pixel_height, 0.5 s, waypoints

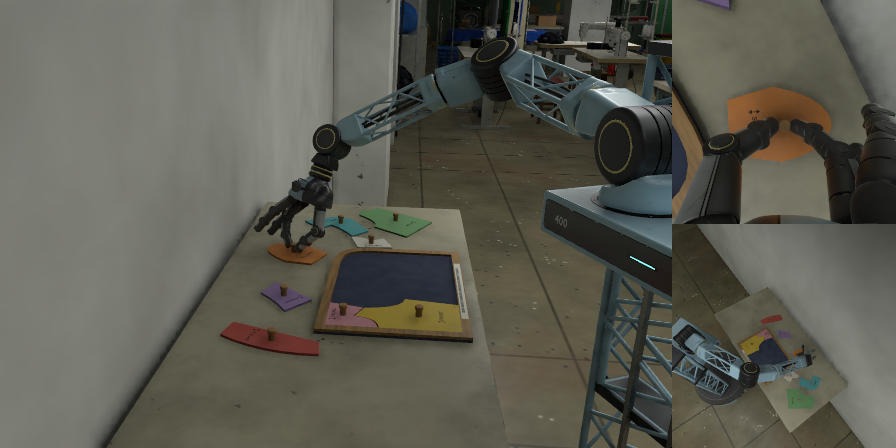R -100 647 1678, -34 90 -29, -80 -11 60, 12, tips 0 -18 176, 30 106 170, 0 17 178, -30 107 170. Camera 681, 0 34 94, 100 -1 0

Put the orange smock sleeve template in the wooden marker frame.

R296229069500508500488t500515494i500490505m500477490r500491506
